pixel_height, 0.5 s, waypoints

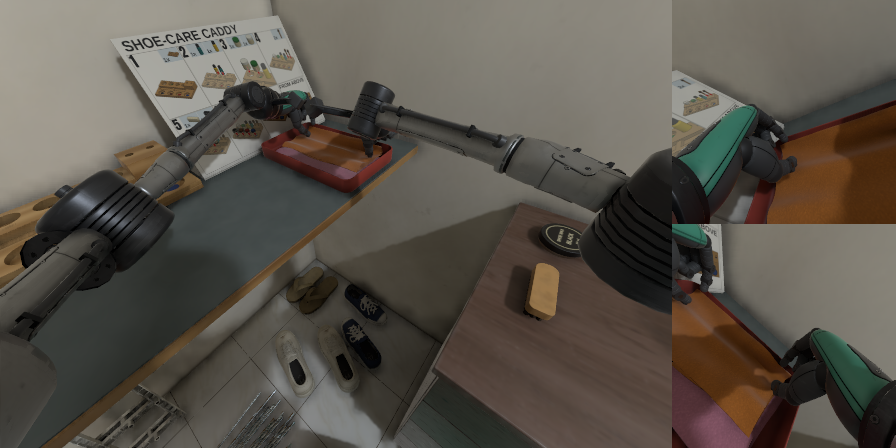R 69 276 556, 4 92 39, 32 -38 87, 13, tips 15 27 124, 15 66 125, 7 43 74, -10 40 66, -21 39 60. L -88 274 687, 27 89 37, -35 45 -82, 13, tips 15 -27 124, 15 -67 125, 7 -44 74, -10 -40 66, -22 -39 60. Base. Head 14 30. Camera 313, -4 69 73, 100 6 0

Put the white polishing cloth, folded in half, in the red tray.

R371137055500500500499t500499500i500500500m500500500r500500500l501500499 L309119056500500500501t500501500i501500500m500500499r500500499l500500500 B500500500 E498501
